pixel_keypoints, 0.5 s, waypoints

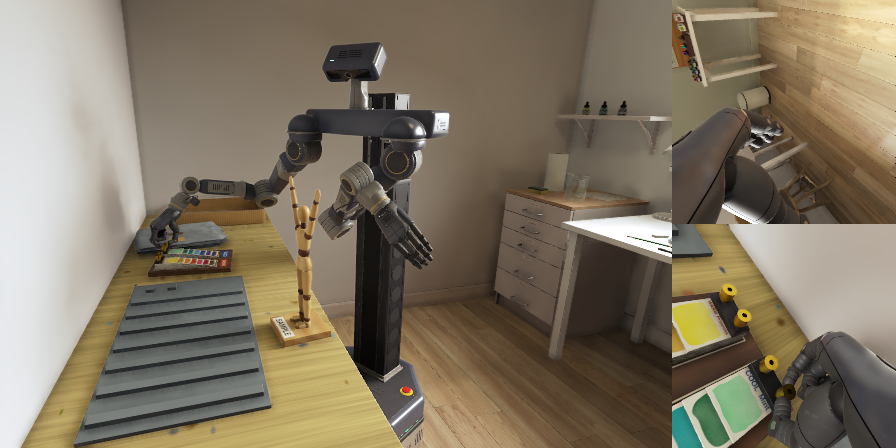R -610 82 1457, 0 96 28, -73 19 -65, 2, tips 17 35 106, 18 61 107, 7 44 71, -10 40 63, -21 39 57. L 200 67 1051, 69 55 47, -14 -54 83, 96, tips 15 12 123, 21 -106 124, 4 -106 125, -13 -107 122, -28 -104 102. Base. Camera 533, 1 -96 -27

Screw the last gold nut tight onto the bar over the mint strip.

R327484500331533493329533505t502510495i502489495m500500494r500500496l501501496 L547499500 B499499500
